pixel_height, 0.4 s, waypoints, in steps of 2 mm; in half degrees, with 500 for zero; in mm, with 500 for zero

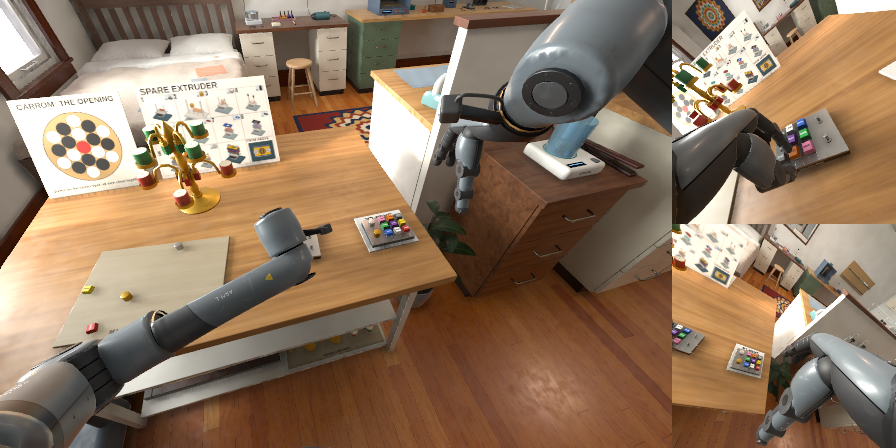R 183 263 351, 0 100 0, 7 0 100, 96, tips 17 -13 122, 29 106 123, 6 107 125, -18 107 121. L -125 549 437, 1 100 3, 41 2 -91, 8, tips 17 -29 123, 25 -63 125, 6 -44 75, -13 -40 66. Camera 1405, 0 72 69, 100 0 0

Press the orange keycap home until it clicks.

R452178571 L286254418500499500501t500500500i500500500m500500500r500500500
